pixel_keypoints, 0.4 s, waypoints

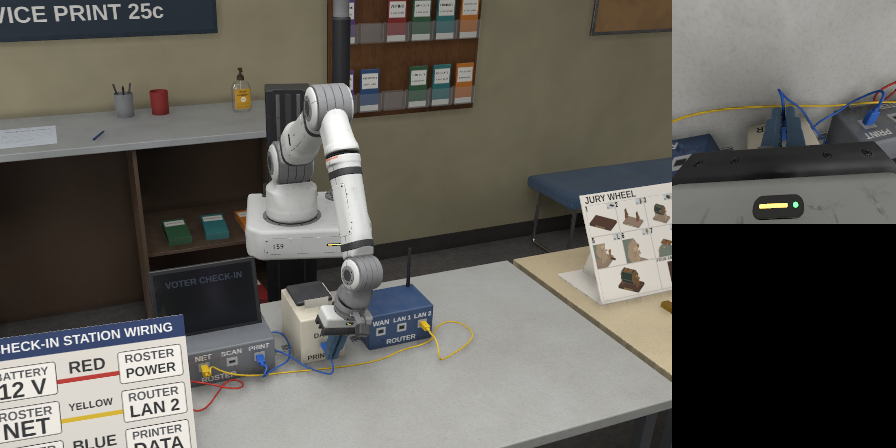R -9 287 1498, -28 83 49, -89 -4 -45, 5. Base. Camera 920, 1 -92 -40

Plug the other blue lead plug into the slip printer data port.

R511632504500692503492692505 B500500500
